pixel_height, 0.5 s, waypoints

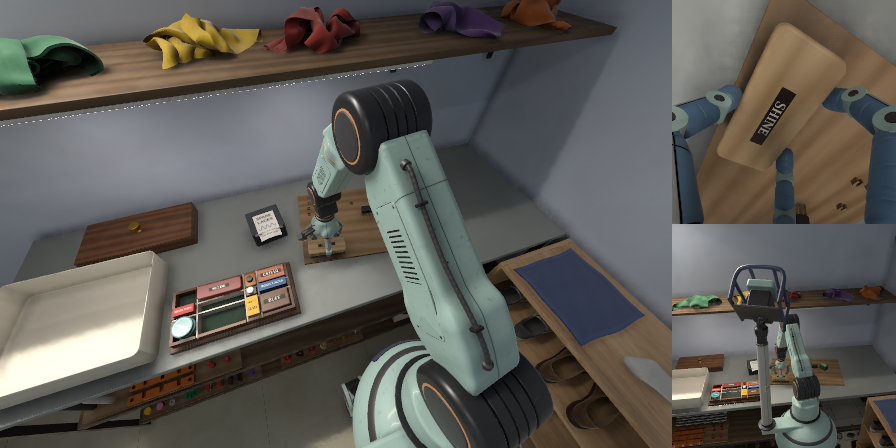R -34 717 466, -1 100 1, -16 -1 99, 73, tips 0 -47 147, 37 22 146, -37 22 146. Base. Head -19 53. Camera 765, 0 80 61, 100 0 0

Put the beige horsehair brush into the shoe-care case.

R325238069500500500476t500517497i488488497m512489497 B500500500
